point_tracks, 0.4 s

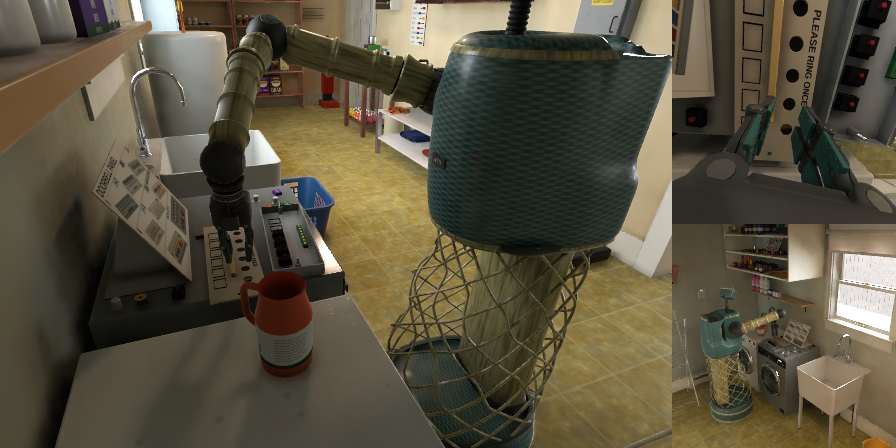R -228 61 922, -2 80 60, 99 -7 12, 33. Base. Camera 573, 1 -88 -47
0: (230.2, 206.8, 0.850)
1: (226.0, 249.9, 0.919)
2: (249.1, 248.0, 0.925)
base: (0.000, 0.000, 0.000)

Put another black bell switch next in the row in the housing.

0: (190.1, 224.0, 0.783)
1: (188.3, 269.8, 0.850)
2: (213.6, 265.9, 0.862)
